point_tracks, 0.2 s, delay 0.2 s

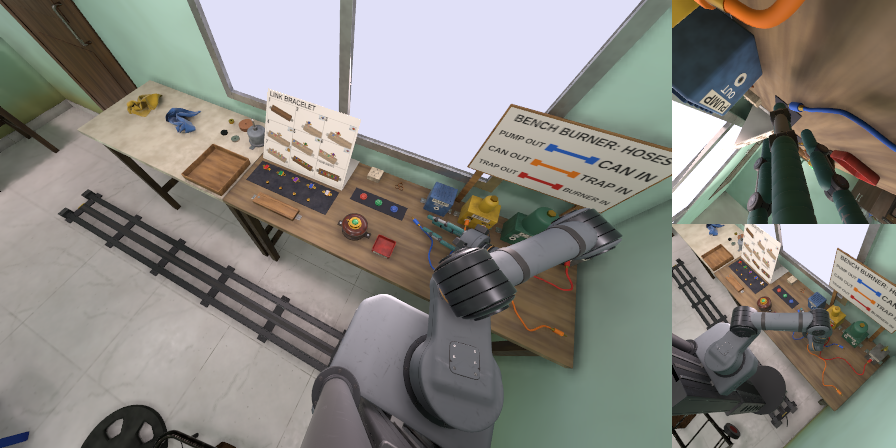R 366 -1 928, -54 -44 72, 25 73 64, 44. Base. Head 28 62. Camera 873, 0 -47 -88
0: (458.6, 237.8, 0.842)
1: (430.3, 216.4, 0.908)
2: (430.3, 228.7, 0.948)
base: (0.000, 0.000, 0.000)
head: (0.488, 1.076)

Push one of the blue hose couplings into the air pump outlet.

0: (453.4, 237.4, 0.851)
1: (426.5, 217.0, 0.922)
2: (426.5, 226.8, 0.954)
head: (0.491, 1.076)
